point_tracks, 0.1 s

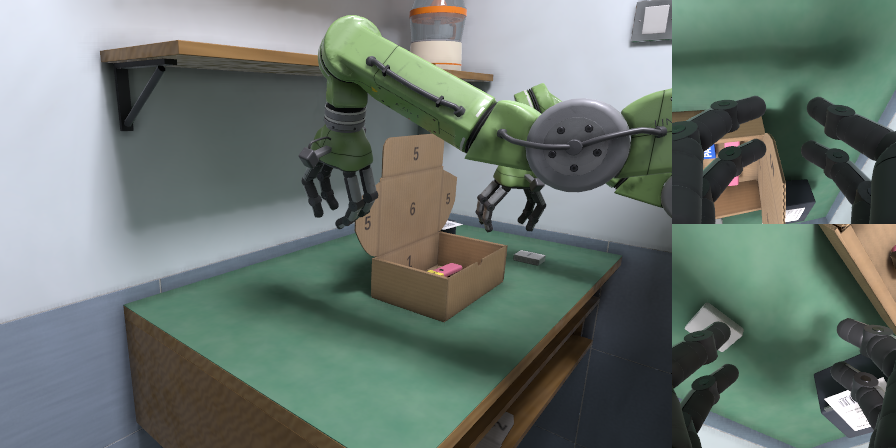R 375 -5 1033, -5 88 47, -99 1 -13, 77, tips 18 -46 147, 18 46 147, -18 45 147, -18 -45 147. L 2 -20 767, -6 84 55, -77 -39 51, 29, tips 19 24 146, 18 -21 145, -18 -22 146, -18 22 145. Base. Camera 366, 1 -97 -26
0: (518.3, 169.9, 0.977)
1: (525.9, 220.7, 1.039)
2: (484.6, 221.1, 1.026)
3: (0.018, -0.046, 0.147)
4: (0.018, 0.046, 0.147)
5: (-0.018, 0.045, 0.147)
6: (-0.018, -0.045, 0.147)
10: (341.8, 142.6, 0.701)
11: (325.2, 205.3, 0.779)
12: (348.1, 216.5, 0.755)
13: (0.019, 0.024, 0.146)
14: (0.018, -0.021, 0.145)
15: (-0.018, -0.022, 0.146)
16: (-0.018, 0.022, 0.145)
base: (0.000, 0.000, 0.000)

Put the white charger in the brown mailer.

0: (525.6, 172.2, 1.013)
1: (544.5, 225.6, 1.045)
2: (492.8, 221.8, 1.071)
3: (0.018, -0.053, 0.147)
4: (0.018, 0.053, 0.147)
5: (-0.018, 0.053, 0.147)
6: (-0.018, -0.052, 0.147)
10: (341.9, 141.4, 0.701)
11: (324.0, 203.3, 0.781)
12: (349.1, 215.9, 0.753)
13: (0.019, 0.025, 0.147)
14: (0.018, -0.025, 0.146)
15: (-0.018, -0.025, 0.146)
16: (-0.018, 0.025, 0.146)
